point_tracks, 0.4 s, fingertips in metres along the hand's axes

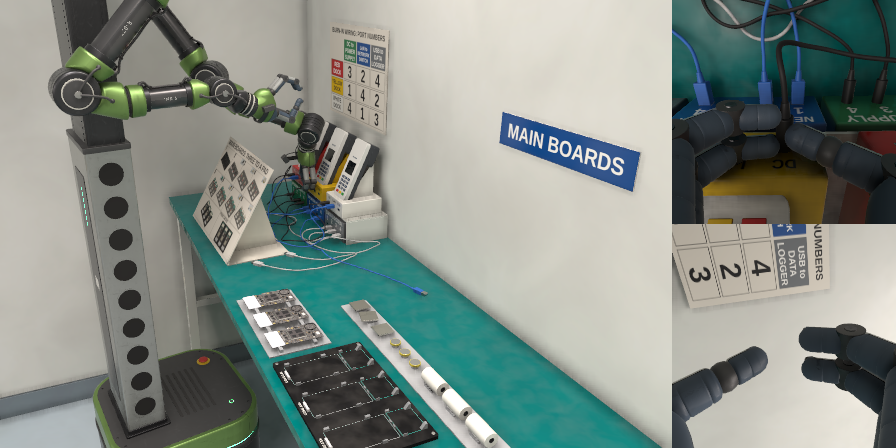R -95 -358 1659, 85 -36 37, -17 -87 -46, 21, tips 0 -20 129, 12 18 131, -12 19 131. L -100 -118 2043, 0 93 38, -30 -36 88, 2, tips 0 9 127, 12 -11 130, -12 -10 130. Base. Camera 1557, 0 -93 -38
0: (261.1, 105.2, 1.615)
1: (301.9, 99.6, 1.669)
2: (299.0, 85.2, 1.650)
3 thumb: (0.000, -0.020, 0.129)
4 index: (0.012, 0.018, 0.131)
5 middle: (-0.012, 0.019, 0.131)
10: (305.0, 153.6, 1.998)
11: (304.6, 187.0, 2.053)
12: (306.4, 189.0, 2.033)
13 thumb: (0.000, 0.009, 0.127)
14 index: (0.012, -0.011, 0.130)
15 middle: (-0.012, -0.010, 0.130)
base: (0.000, 0.000, 0.000)

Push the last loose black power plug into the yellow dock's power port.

0: (262.6, 105.5, 1.617)
1: (303.3, 100.0, 1.671)
2: (300.4, 85.6, 1.652)
10: (304.2, 153.8, 1.998)
11: (304.1, 187.3, 2.052)
12: (305.7, 189.1, 2.034)
13 thumb: (0.000, -0.001, 0.120)
14 index: (0.012, 0.001, 0.124)
15 middle: (-0.012, 0.000, 0.124)
base: (0.001, 0.000, 0.000)
